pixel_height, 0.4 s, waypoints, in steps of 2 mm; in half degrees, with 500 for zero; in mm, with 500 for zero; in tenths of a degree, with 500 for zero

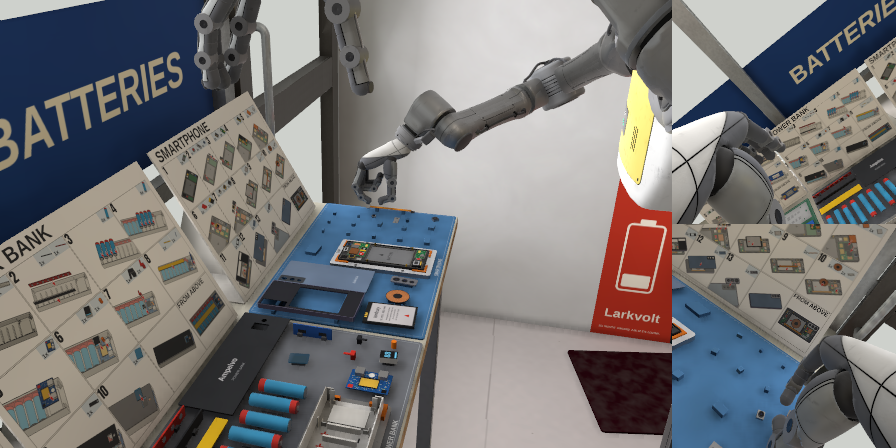R 82 573 1310, -5 98 -17, -99 -4 11, 4, tips 17 36 122, 19 66 124, 7 47 80, -11 44 71. L -37 118 542, 0 100 0, 96 0 -27, 104, tips 9 10 133, 25 -112 135, 6 -113 135, -11 -113 131. Base. Camera 1464, 0 43 90, 100 1 0

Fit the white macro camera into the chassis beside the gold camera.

R373212436499497501499t500501500i500500500m500500501r500500500 L292072673 B500500500
